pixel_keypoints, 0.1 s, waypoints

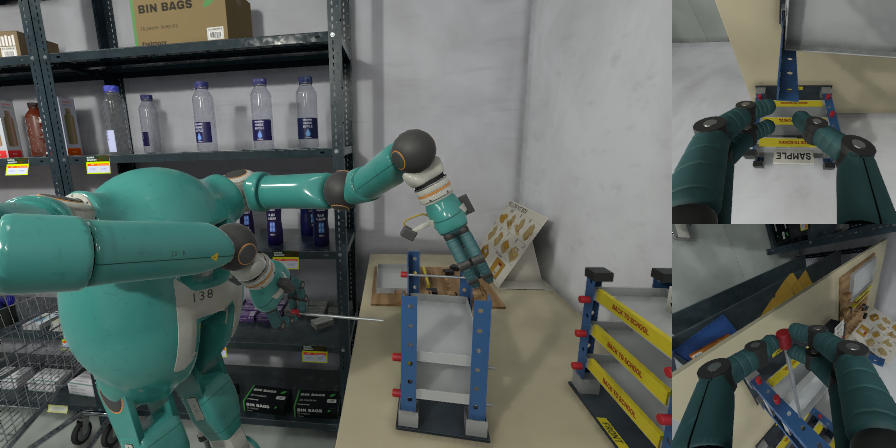R -82 172 734, 31 59 75, 27 -81 53, 7, tips 0 -13 145, 12 12 147, -12 10 146. L 241 85 632, 49 87 8, 22 -21 95, 16, tips 0 17 145, 12 -16 147, -12 -16 147. Base. Camera 539, -3 -98 -21

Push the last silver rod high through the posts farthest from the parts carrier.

R431586500457636502459621497t500512495i500488495m500492497 L609511498641597492644607500t500499500i500500500m500500500 B500500500
